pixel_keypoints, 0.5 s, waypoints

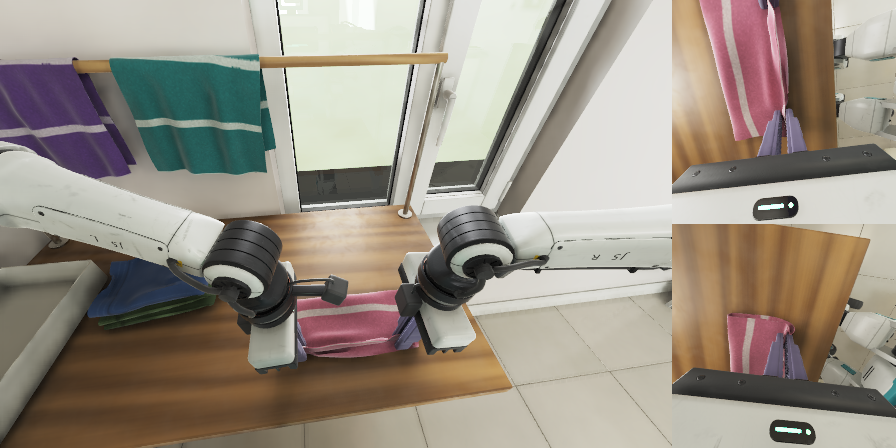R 116 203 448, -11 71 69, 12 70 -70, 5. L -65 215 434, 10 70 71, 12 70 -71, 9. Base. Head 0 42. Camera 466, 0 -74 -67

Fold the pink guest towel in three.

R586616515561653515566679507 L444637515462693517461672508 B500500500 E499500
